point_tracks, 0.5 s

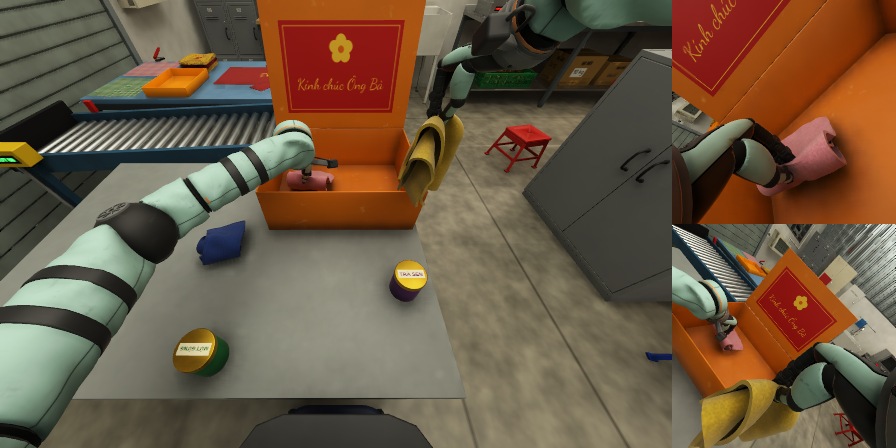R 153 -159 344, -8 59 80, -21 -80 57, 0, tips 8 33 103, 18 43 106, 4 48 107. L -81 -134 643, -1 57 82, 10 82 -57, 2, tips 2 -30 104, 18 -42 105, 3 -48 107. Base. Head 0 36. Camera 474, 0 -64 -77
0: (483.3, 13.0, 0.248)
1: (438.4, 122.0, 0.338)
2: (432.3, 115.0, 0.349)
3: (0.008, 0.033, 0.103)
4: (0.018, 0.043, 0.106)
5: (0.004, 0.048, 0.107)
10: (301.8, 139.3, 0.544)
11: (306.7, 178.9, 0.637)
12: (306.5, 173.4, 0.649)
13: (0.002, -0.030, 0.104)
14: (0.018, -0.042, 0.105)
15: (0.003, -0.048, 0.107)
base: (0.000, 0.000, 0.000)
head: (0.001, 0.621)

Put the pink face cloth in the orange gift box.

0: (483.3, 12.8, 0.247)
1: (438.5, 122.0, 0.338)
2: (432.3, 114.9, 0.349)
3: (0.018, 0.070, 0.081)
4: (0.015, 0.017, 0.090)
5: (0.004, 0.032, 0.097)
10: (302.5, 141.5, 0.548)
11: (307.1, 181.3, 0.638)
12: (306.9, 176.4, 0.650)
13: (0.018, -0.072, 0.079)
14: (0.016, -0.019, 0.090)
15: (0.005, -0.029, 0.096)
